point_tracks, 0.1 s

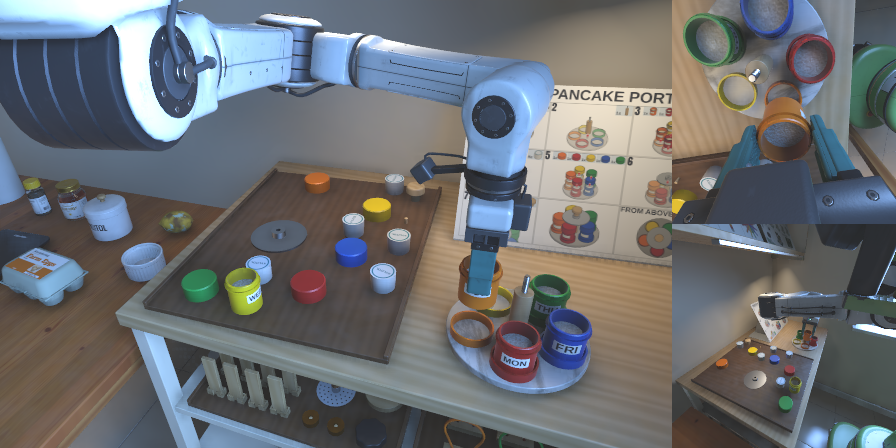R 194 61 630, 5 84 54, -32 53 -79, 56. Base. Camera 531, -5 -84 -54
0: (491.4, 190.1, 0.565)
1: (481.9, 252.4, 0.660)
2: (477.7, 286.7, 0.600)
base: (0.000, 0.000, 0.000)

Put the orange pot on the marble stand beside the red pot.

0: (491.9, 190.2, 0.566)
1: (481.8, 254.0, 0.658)
2: (478.3, 285.2, 0.603)
